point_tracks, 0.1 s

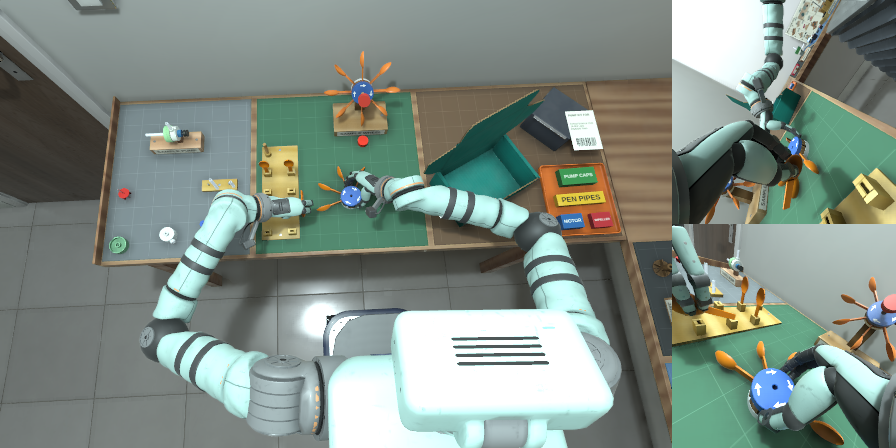R 47 -76 994, -35 41 84, -42 -87 25, 49, tips 13 9 104, 18 72 105, 3 70 105. L -80 -36 932, 29 -2 96, -94 18 29, 0, tips 13 -35 104, 18 -46 105, 4 -44 106. Base. Camera 967, 0 -27 -96
0: (372.3, 170.4, 0.892)
1: (358.4, 205.5, 0.985)
2: (347.0, 183.2, 1.002)
3: (0.013, 0.009, 0.104)
4: (0.018, 0.072, 0.105)
5: (0.003, 0.070, 0.105)
10: (282.0, 207.6, 0.817)
11: (299.1, 209.1, 0.935)
12: (306.4, 207.6, 0.929)
13: (0.013, -0.035, 0.104)
14: (0.018, -0.046, 0.105)
15: (0.004, -0.044, 0.106)
base: (0.000, 0.000, 0.000)

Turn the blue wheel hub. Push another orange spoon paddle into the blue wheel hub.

0: (372.3, 170.4, 0.893)
1: (357.2, 203.1, 0.987)
2: (348.2, 185.5, 1.001)
3: (0.014, 0.021, 0.104)
4: (0.017, 0.065, 0.105)
5: (0.003, 0.065, 0.104)
10: (296.8, 222.6, 0.823)
11: (309.7, 216.9, 0.941)
12: (317.5, 217.1, 0.936)
13: (0.014, -0.044, 0.101)
14: (0.017, -0.040, 0.103)
15: (0.004, -0.039, 0.103)
